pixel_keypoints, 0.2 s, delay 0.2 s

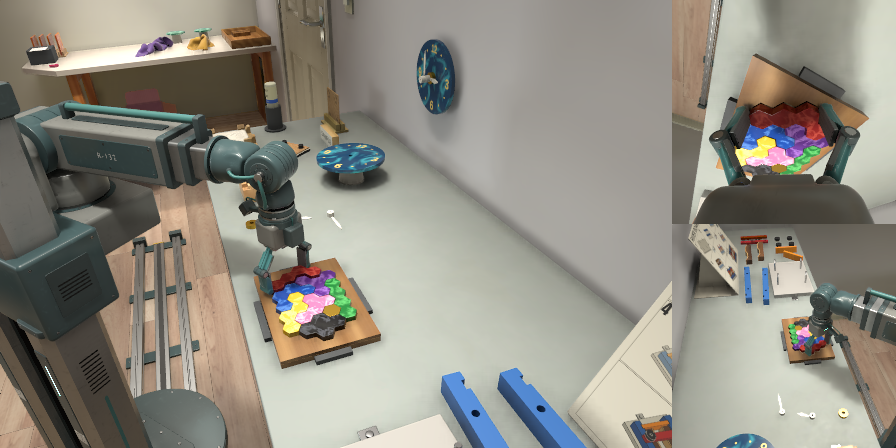R -95 100 924, 5 86 51, 66 -41 63, 84. Base. Camera 1497, -5 -86 -51

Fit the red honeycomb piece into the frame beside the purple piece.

R442500503431599506467563499 B500500500
